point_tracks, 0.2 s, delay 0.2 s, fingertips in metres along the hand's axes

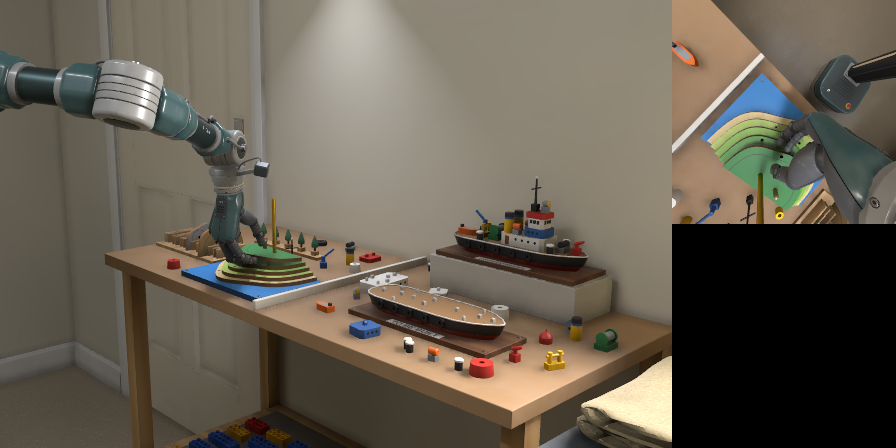R -167 53 1667, 46 59 66, -48 79 -38, 27, tips 15 25 125, 24 67 126, 5 67 125, -10 42 58, -22 42 53. Base. Camera 1279, 0 -98 -21
0: (221.0, 213.6, 1.588)
1: (259.3, 239.7, 1.676)
2: (247.5, 258.2, 1.658)
3 thumb: (0.015, 0.025, 0.125)
4 index: (0.024, 0.067, 0.126)
5 middle: (0.005, 0.067, 0.125)
6 ring: (-0.010, 0.042, 0.058)
7 little: (-0.022, 0.042, 0.053)
base: (0.000, 0.000, 0.000)

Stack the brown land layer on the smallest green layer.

0: (204.7, 192.0, 1.606)
1: (246.1, 220.5, 1.688)
2: (229.5, 240.2, 1.671)
3 thumb: (0.015, 0.022, 0.125)
4 index: (0.024, 0.072, 0.125)
5 middle: (0.006, 0.072, 0.125)
6 ring: (-0.010, 0.039, 0.064)
7 little: (-0.022, 0.039, 0.059)
